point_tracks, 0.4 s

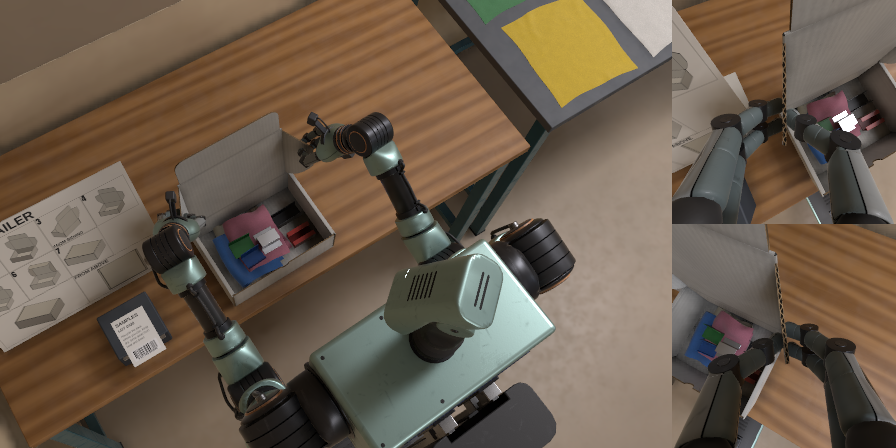R -69 -166 1625, -58 4 81, 46 -81 37, 0, tips 0 -7 144, 12 6 147, -12 8 146. L -323 -13 1548, -9 -25 96, 100 -6 8, 0, tips 0 8 144, 12 -7 147, -12 -6 146. Base. Camera 2476, 6 -37 -93
0: (335.1, 141.1, 1.527)
1: (301.5, 151.7, 1.621)
2: (305.8, 144.7, 1.628)
3: (0.000, -0.007, 0.144)
4: (0.012, 0.006, 0.147)
5: (-0.012, 0.008, 0.146)
10: (174.9, 231.9, 1.432)
11: (186.6, 216.6, 1.548)
12: (177.1, 217.2, 1.547)
13: (0.000, 0.008, 0.144)
14: (0.012, -0.007, 0.147)
15: (-0.012, -0.006, 0.146)
base: (0.000, 0.000, 0.000)

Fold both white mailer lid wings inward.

0: (334.6, 142.6, 1.527)
1: (299.9, 153.6, 1.619)
2: (304.5, 146.7, 1.627)
3: (0.000, 0.015, 0.132)
4: (0.012, -0.019, 0.132)
5: (-0.012, -0.012, 0.136)
10: (176.9, 232.3, 1.433)
11: (189.0, 216.1, 1.549)
12: (179.4, 217.1, 1.548)
13: (0.000, -0.015, 0.130)
14: (0.012, 0.018, 0.132)
15: (-0.012, 0.013, 0.137)
